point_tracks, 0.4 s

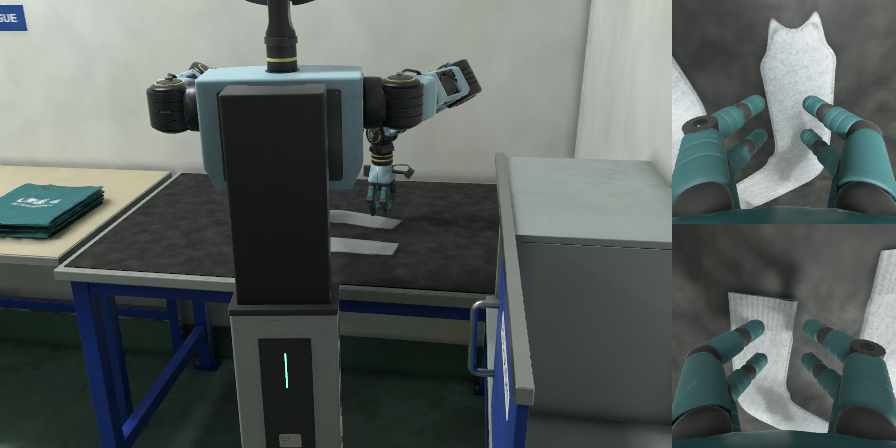R 130 -44 1962, 2 93 37, -37 35 -86, 34, tips 19 -25 131, 19 25 131, -19 25 131, -19 -25 131. L -119 -51 1986, 2 93 37, -36 -34 87, 33, tips 19 24 131, 19 -25 131, -19 -25 131, -19 25 131. Base. Camera 1562, -2 -93 -38
0: (381.1, 166.7, 1.917)
1: (383.9, 204.3, 1.985)
2: (378.1, 210.6, 1.938)
3: (0.019, -0.025, 0.131)
4: (0.019, 0.025, 0.131)
5: (-0.019, 0.025, 0.131)
6: (-0.019, -0.025, 0.131)
10: (291.7, 165.1, 1.942)
11: (290.8, 202.4, 2.009)
12: (296.5, 208.3, 1.963)
13: (0.019, 0.024, 0.131)
14: (0.019, -0.025, 0.131)
15: (-0.019, -0.025, 0.131)
16: (-0.019, 0.025, 0.131)
base: (0.000, 0.000, 0.000)

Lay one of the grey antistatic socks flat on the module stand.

0: (381.2, 172.5, 1.923)
1: (384.0, 209.6, 1.991)
2: (378.2, 216.0, 1.945)
4: (0.019, 0.025, 0.132)
5: (-0.019, 0.025, 0.132)
6: (-0.019, -0.025, 0.132)
10: (291.9, 171.9, 1.948)
11: (291.0, 208.6, 2.017)
12: (296.8, 214.8, 1.971)
13: (0.019, 0.025, 0.131)
